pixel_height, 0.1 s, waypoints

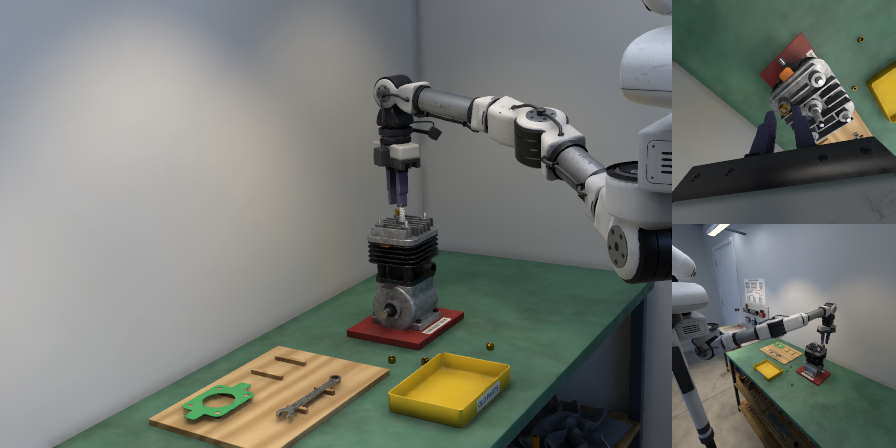R 106 413 1806, -1 100 0, 46 1 -89, 23. Base. Camera 680, -1 25 97, 100 6 0

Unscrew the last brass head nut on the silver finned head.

R397208248500501500500 B500500500
